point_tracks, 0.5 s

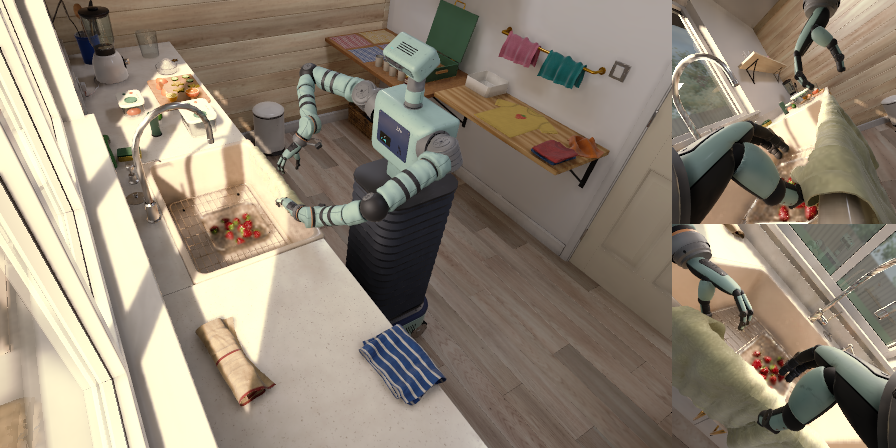R -190 -226 1829, -6 74 67, -86 30 -41, 50, tips 13 8 104, 18 70 105, 4 71 105. L -196 -59 1764, -28 23 93, 73 68 6, 48, tips 13 -9 105, 18 -69 105, 3 -70 105. Base. Camera 2063, 6 -74 -67
0: (288.6, 143.2, 1.749)
1: (296.5, 166.2, 1.843)
2: (281.2, 170.4, 1.815)
3: (0.013, 0.008, 0.104)
4: (0.018, 0.070, 0.105)
5: (0.004, 0.071, 0.105)
10: (291.4, 199.8, 1.652)
11: (291.9, 213.9, 1.766)
12: (279.3, 202.2, 1.762)
13: (0.013, -0.009, 0.105)
14: (0.018, -0.069, 0.105)
15: (0.003, -0.070, 0.105)
base: (0.000, 0.000, 0.000)

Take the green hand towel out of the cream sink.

0: (288.7, 143.2, 1.749)
1: (296.6, 166.2, 1.843)
2: (281.2, 170.4, 1.815)
4: (0.018, 0.071, 0.105)
10: (291.9, 196.1, 1.657)
11: (291.6, 213.0, 1.765)
12: (282.3, 199.9, 1.771)
13: (0.013, -0.010, 0.105)
15: (0.003, -0.068, 0.105)
